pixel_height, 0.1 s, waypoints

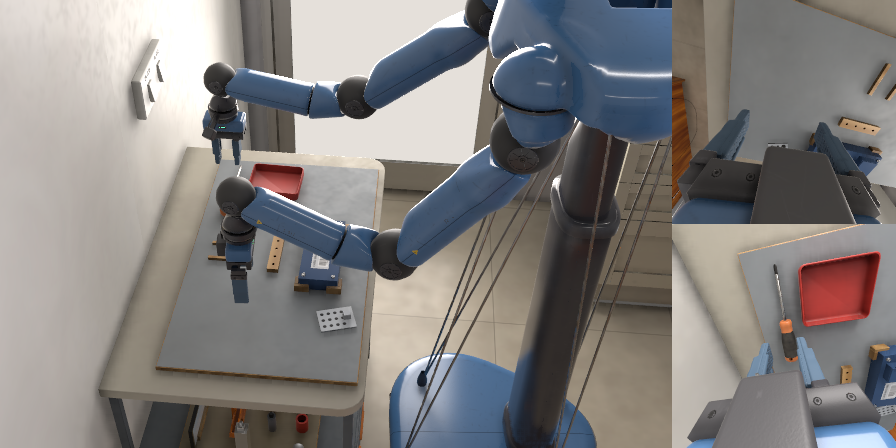R -258 1340 1723, 0 100 -1, 99 0 -10, 36. L -185 1314 1285, 0 100 0, 1 0 100, 94. Base. Camera 1468, 0 67 74, 100 0 0

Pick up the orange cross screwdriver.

R228165102501499500500 L244287127 B499501500
